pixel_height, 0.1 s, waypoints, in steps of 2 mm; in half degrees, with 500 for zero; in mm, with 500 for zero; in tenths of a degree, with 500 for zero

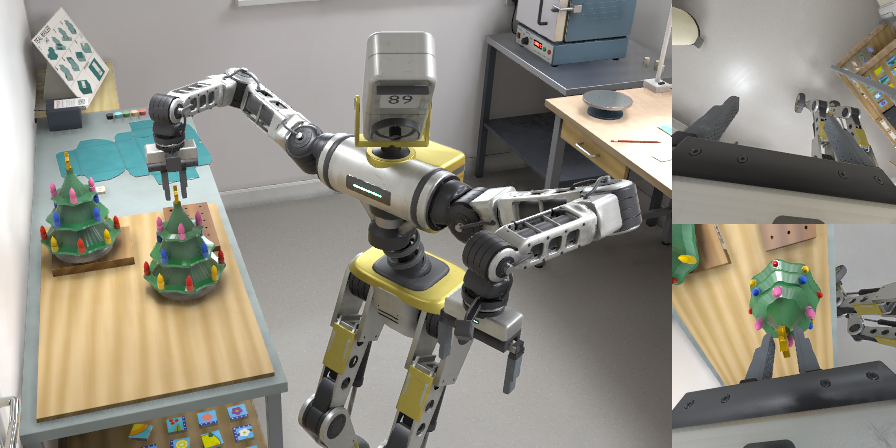R -367 878 1608, 0 100 0, 96 0 29, 26. L 222 837 962, 0 100 0, -74 0 67, 110. Base. Camera 1942, 0 51 86, 100 0 0

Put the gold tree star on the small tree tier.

R175192532499498500502 L475366553 B500500500
